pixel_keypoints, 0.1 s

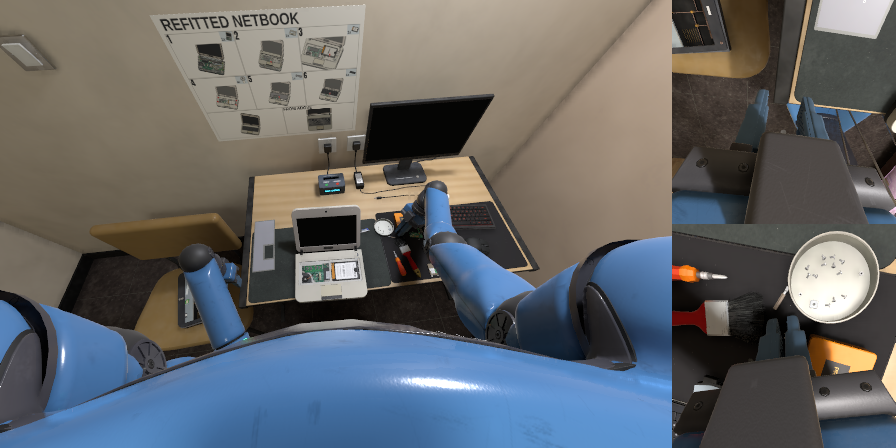R 268 32 953, -40 67 62, -49 -73 48, 9. L -348 197 761, -1 50 87, 100 -6 4, 34. Base. Head -5 60. Camera 1614, 0 -50 -87

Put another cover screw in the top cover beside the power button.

R580480501564512504561508498 L380569500 B500500500
